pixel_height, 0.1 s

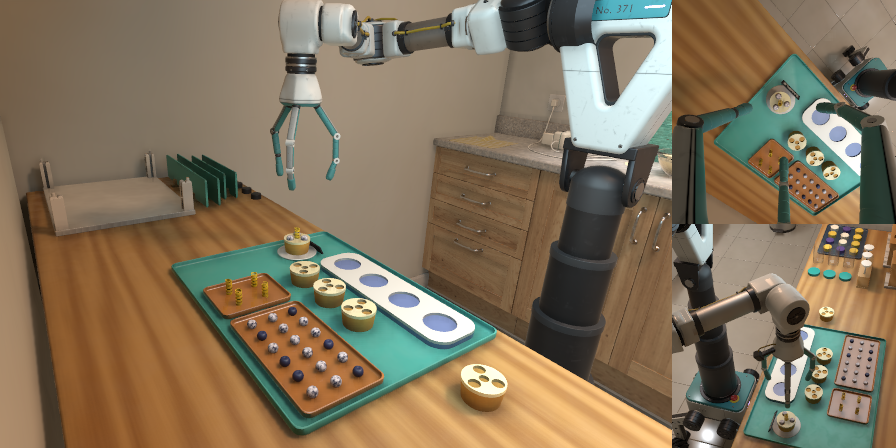R -65 229 887, 1 100 0, 76 0 -65, 110, tips 0 -61 200, 54 31 200, -54 31 200. Base. Camera 414, 1 35 94, 100 -4 0

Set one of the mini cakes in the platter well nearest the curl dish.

R302209131499486500481t500511500i490494500m510495500 B500500500
